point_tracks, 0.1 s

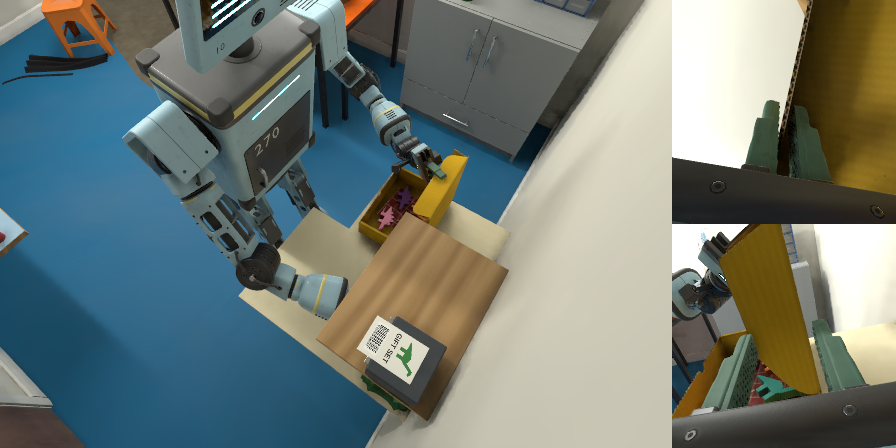R 204 71 1075, 57 -75 35, 82 49 -28, 46. L 304 -131 1085, 31 54 -78, 43 65 62, 10. Base. Camera 1936, -3 -46 -89
0: (385.2, 282.2, 1.033)
1: (397.1, 242.2, 1.084)
2: (417.7, 254.2, 1.066)
10: (421.2, 159.5, 1.179)
11: (442.9, 180.7, 1.095)
12: (440.2, 173.0, 1.076)
base: (0.000, 0.000, 0.000)

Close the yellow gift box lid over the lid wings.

0: (385.3, 282.2, 1.033)
1: (397.3, 242.3, 1.084)
2: (417.8, 254.2, 1.066)
10: (423.1, 162.9, 1.188)
11: (444.2, 182.2, 1.098)
12: (440.8, 174.6, 1.081)
